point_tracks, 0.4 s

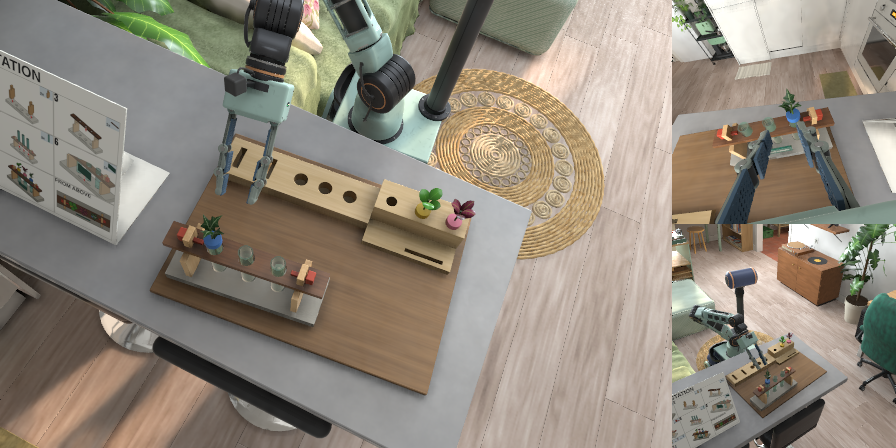R -163 -63 853, -27 92 28, -96 -28 0, 42. Base. Camera 974, 10 -44 -89
0: (253.7, 114.8, 0.819)
1: (255.3, 190.3, 0.853)
2: (219.7, 179.9, 0.853)
base: (0.000, 0.000, 0.000)

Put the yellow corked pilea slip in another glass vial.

0: (301.0, 92.0, 0.846)
1: (307.8, 166.1, 0.881)
2: (270.1, 158.8, 0.878)
